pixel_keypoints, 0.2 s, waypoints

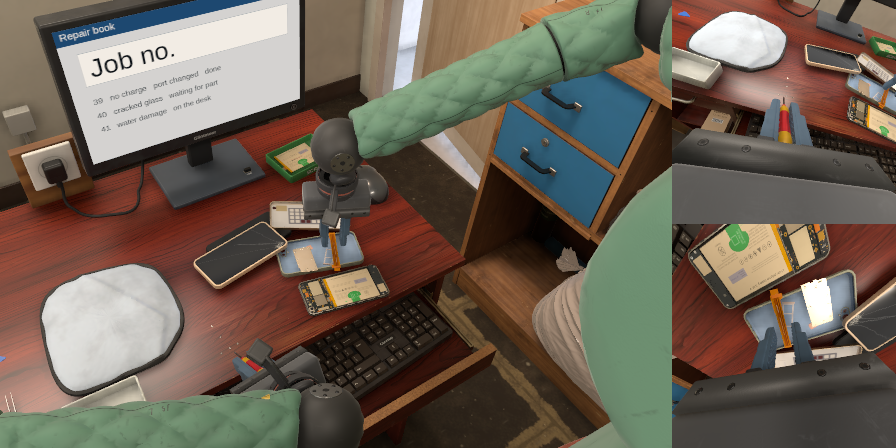R -4 26 1080, -4 70 71, -99 6 -11, 22. L -126 197 858, -55 -15 82, 79 -42 45, 13. Base. Camera 824, 4 -70 -71

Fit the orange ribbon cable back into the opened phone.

R501449502 L452752500417698497405709504 B500500500
